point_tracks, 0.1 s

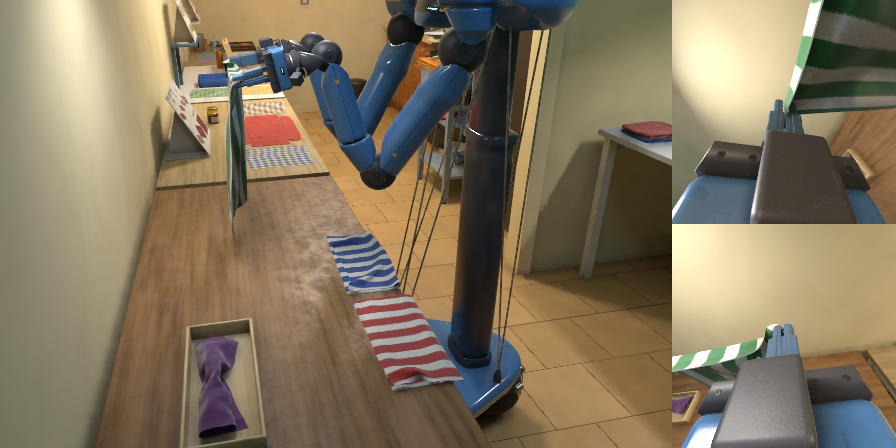R -280 -447 1546, -97 23 -11, -20 -41 89, 2. L -235 -343 1343, -95 29 -8, 22 86 45, 6. Base. Camera 1540, -2 -91 -42
0: (276.1, 52.6, 1.560)
1: (233.6, 61.7, 1.536)
2: (233.3, 60.4, 1.556)
10: (285.2, 66.7, 1.353)
11: (238.8, 85.4, 1.349)
12: (235.5, 74.8, 1.338)
base: (0.000, 0.000, 0.000)

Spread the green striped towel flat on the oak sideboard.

0: (276.8, 52.2, 1.560)
1: (234.4, 61.1, 1.537)
2: (234.1, 59.9, 1.557)
10: (286.1, 66.2, 1.353)
11: (239.2, 83.6, 1.348)
12: (236.7, 75.4, 1.339)
base: (-0.042, -0.017, 0.000)
